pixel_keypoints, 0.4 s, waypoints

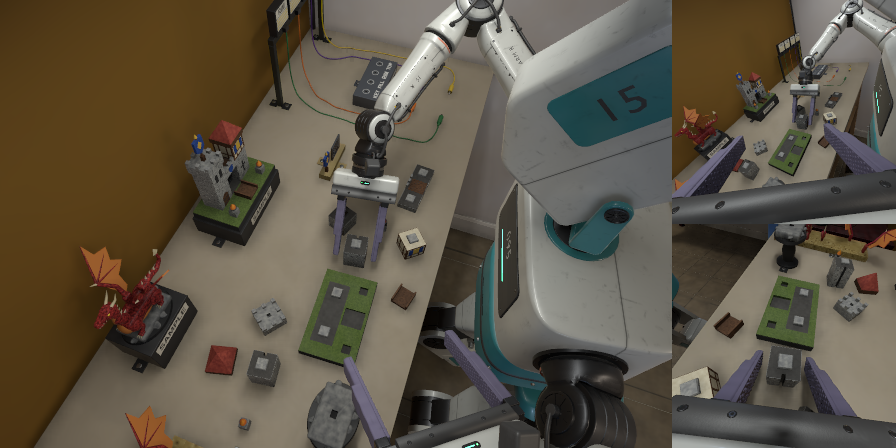R 41 57 959, -13 95 29, -98 -17 11, 68. L 85 167 576, -30 -44 84, 95 -18 24, 128. Base. Camera 1715, 0 -54 -84

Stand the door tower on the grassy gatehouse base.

R527457500530542503507536498 L614814500
